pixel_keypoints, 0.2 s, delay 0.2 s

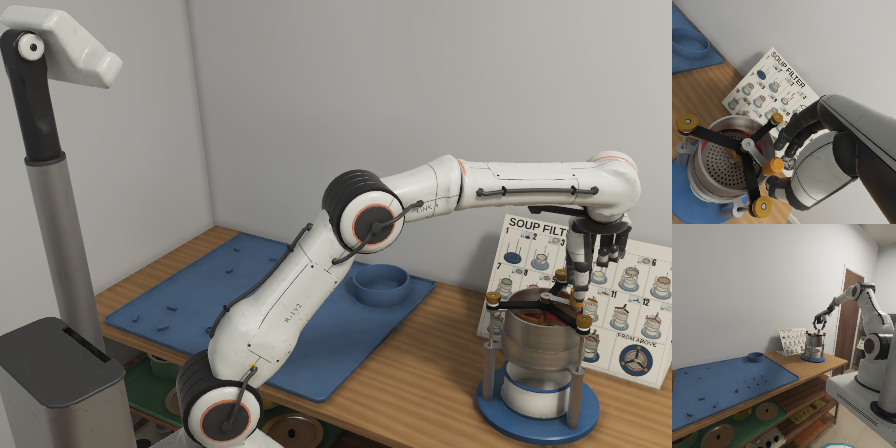R 458 112 1420, 4 91 42, 27 -41 87, 41, tips 21 35 176, 34 97 178, 9 98 178, -14 57 93, -31 55 84. Base. Camera 1036, -4 -90 -42

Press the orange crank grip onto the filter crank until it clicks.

R751465458744567460743546458t500500500i500500500m500500500r500500501l501500500 B500500500
